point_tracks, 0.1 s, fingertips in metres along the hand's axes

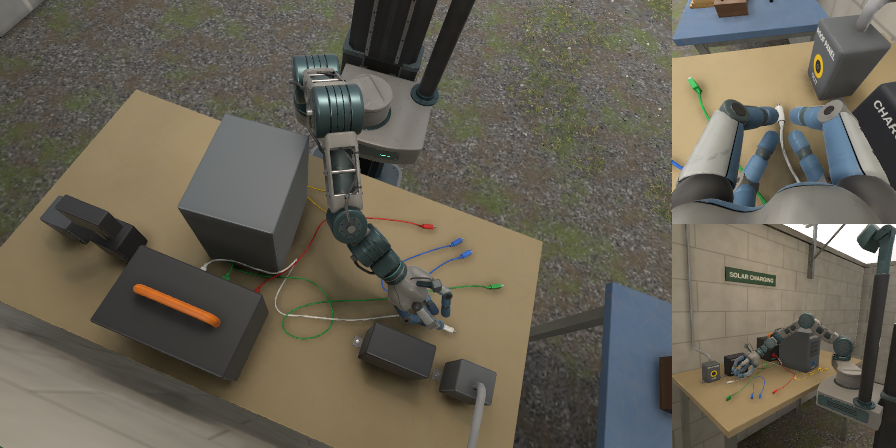R 235 218 880, 64 67 39, -77 56 30, 25, tips 0 -22 157, 22 0 158, 0 22 158, -22 0 157. Base. Camera 922, 9 -42 -90
0: (405.8, 284.7, 0.834)
1: (442.6, 310.5, 0.873)
2: (426.5, 319.8, 0.887)
3 thumb: (0.000, -0.022, 0.157)
4 index: (0.022, 0.000, 0.158)
5 middle: (0.000, 0.022, 0.158)
6 ring: (-0.022, 0.000, 0.157)
base: (0.000, 0.000, 0.000)

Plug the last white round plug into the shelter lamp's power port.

0: (409.3, 292.0, 0.839)
1: (446.7, 314.0, 0.882)
2: (431.3, 324.1, 0.895)
3 thumb: (0.000, -0.022, 0.158)
6 ring: (-0.022, 0.000, 0.158)
